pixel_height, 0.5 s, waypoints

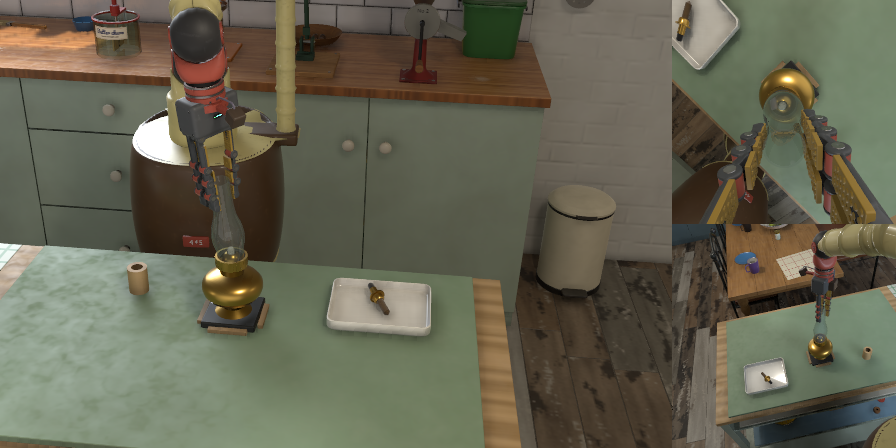R -182 638 1280, 8 99 7, -72 11 -69, 36. Camera 914, 1 48 88, 100 -2 0

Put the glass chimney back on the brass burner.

R224191271496500505491
